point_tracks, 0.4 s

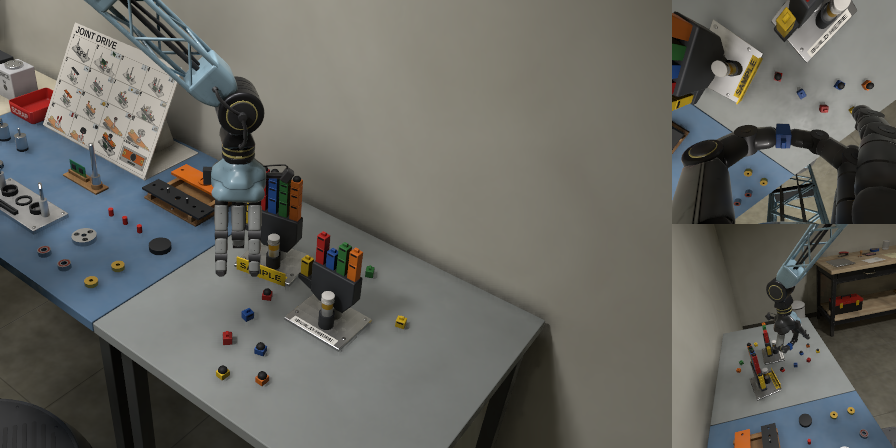R -189 25 1408, -7 83 55, 9 55 -83, 11, tips 0 -20 157, 30 97 176, 0 15 159, -30 103 173. Base. Camera 1022, 7 -81 -58
0: (237.8, 182.6, 1.343)
1: (238.4, 231.2, 1.422)
2: (238.0, 240.3, 1.395)
3: (0.000, -0.020, 0.157)
4: (0.030, 0.097, 0.176)
5: (0.000, 0.015, 0.159)
6: (-0.030, 0.103, 0.173)
base: (0.000, 0.000, 0.000)

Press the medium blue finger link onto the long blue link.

0: (259.1, 163.7, 1.313)
1: (257.2, 216.3, 1.386)
2: (262.6, 221.3, 1.372)
3: (0.000, -0.007, 0.150)
4: (0.030, 0.098, 0.176)
5: (0.000, -0.007, 0.146)
6: (-0.030, 0.108, 0.170)
